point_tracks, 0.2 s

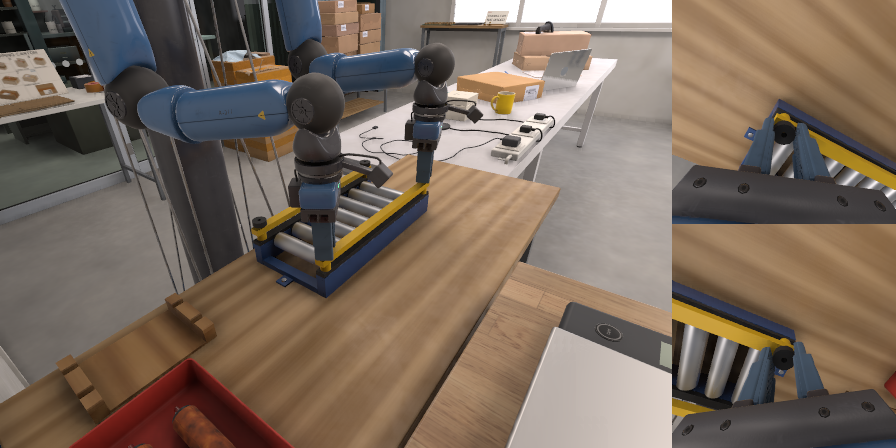R -17 36 595, 4 85 52, -9 52 -85, 26. L 194 -110 817, 4 86 52, -33 50 -80, 26. Base. Camera 435, -4 -85 -52
0: (319.6, 176.6, 0.532)
1: (325.8, 237.4, 0.614)
2: (322.6, 253.7, 0.575)
10: (428.1, 118.5, 0.755)
11: (421.7, 177.2, 0.798)
12: (424.6, 169.1, 0.835)
base: (0.000, 0.000, 0.000)

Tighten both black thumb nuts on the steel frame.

0: (319.7, 176.8, 0.532)
1: (328.2, 235.2, 0.620)
2: (320.1, 256.7, 0.569)
10: (428.6, 118.6, 0.755)
11: (420.1, 178.5, 0.794)
12: (426.9, 168.0, 0.840)
